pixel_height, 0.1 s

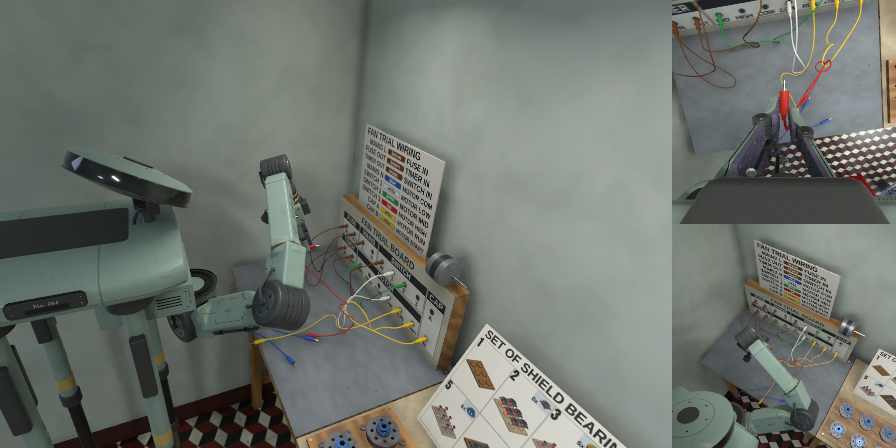R -53 574 964, 31 94 10, 27 1 -96, 11. Base. Camera 867, 3 46 89, 100 -7 0

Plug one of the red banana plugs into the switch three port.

R299228333506465487489 B500500500
